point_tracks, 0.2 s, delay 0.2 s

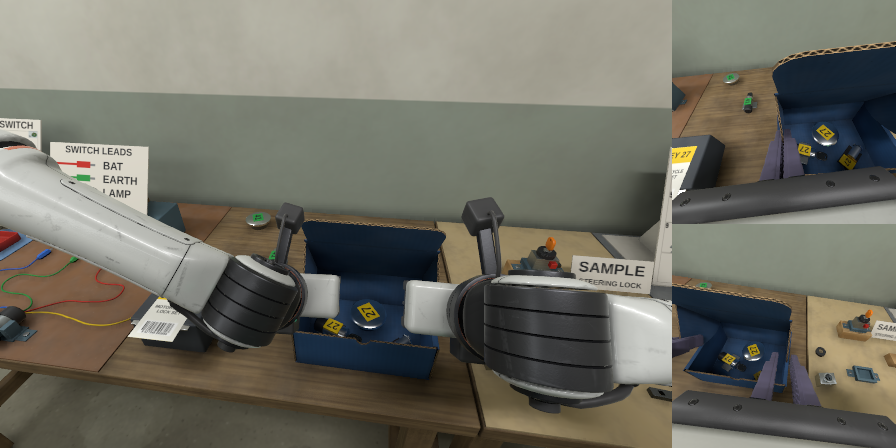R 143 109 440, 8 18 98, 99 8 -9, 22. L -48 107 513, 9 17 98, 100 3 -9, 2. Base. Camera 1322, 0 -83 -56
0: (464.5, 308.0, 0.322)
1: (421.1, 298.6, 0.442)
2: (451.6, 301.6, 0.438)
10: (288.7, 291.2, 0.395)
11: (312.2, 288.1, 0.512)
12: (299.0, 287.5, 0.514)
base: (0.000, 0.000, 0.000)

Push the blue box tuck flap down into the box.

0: (516.3, 252.6, 0.268)
1: (434.8, 270.5, 0.381)
2: (472.4, 265.5, 0.387)
10: (288.8, 291.6, 0.395)
11: (311.5, 288.3, 0.512)
12: (299.5, 287.7, 0.514)
